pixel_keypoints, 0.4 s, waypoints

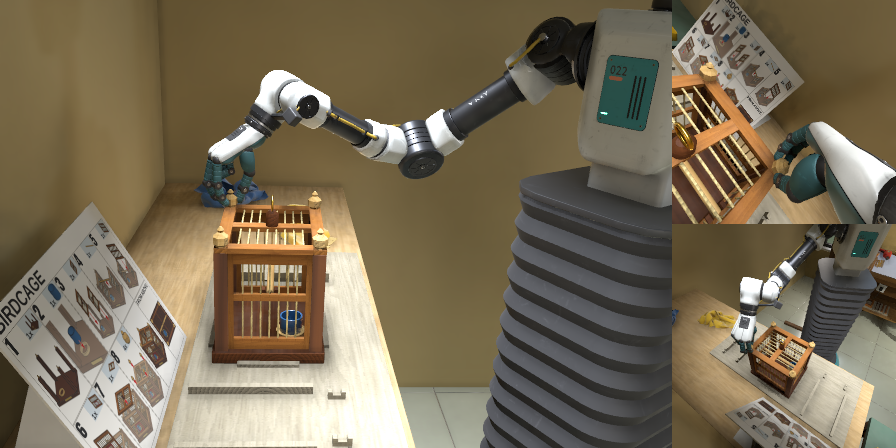R -199 -50 1206, -6 94 35, -91 9 -40, 14, tips 13 32 124, 25 60 125, 6 62 125, -10 43 56, -22 41 51. Base. Camera 621, 5 -94 -34

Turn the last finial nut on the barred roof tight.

R395368500400459497389460503t510536483i495481492m499482491r500500500l501499501 B500500500
